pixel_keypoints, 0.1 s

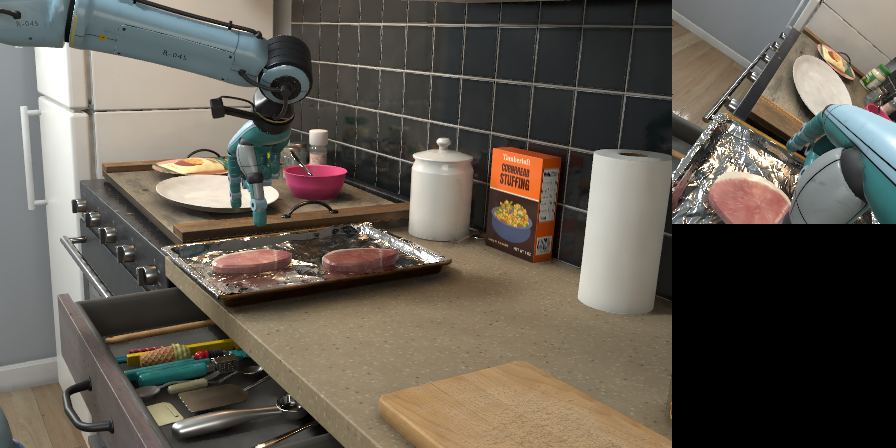R -146 -27 1229, -2 97 25, -42 -24 88, 75, tips 18 -7 148, 18 119 149, 8 52 89, -12 48 79, -26 46 71. Camera 395, 3 -97 -25

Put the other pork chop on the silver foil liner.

R384316455385440451384422460t500499500i500500500m500501499r500500499l500500500
